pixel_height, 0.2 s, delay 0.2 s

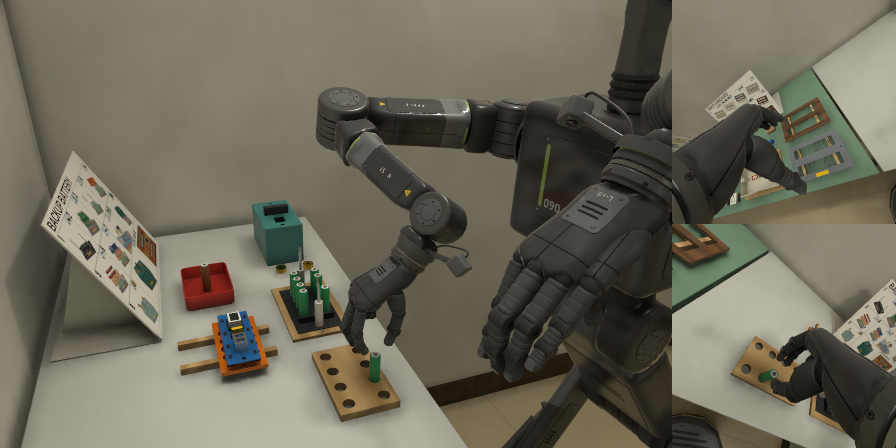R 61 536 707, 0 100 0, -95 0 -31, 30, tips 15 24 125, 24 69 126, 6 69 125, -10 40 66, -22 39 60. L 184 288 392, 0 100 0, 91 0 42, 96, tips 15 12 123, 21 -106 124, 4 -106 125, -13 -107 122, -28 -104 102. Base. Camera 627, 0 42 91, 100 0 0

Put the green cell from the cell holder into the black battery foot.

R373355061500500500495t500503500i500498500m500498500r500500500l501500500 L544331339500500500500 B500500500
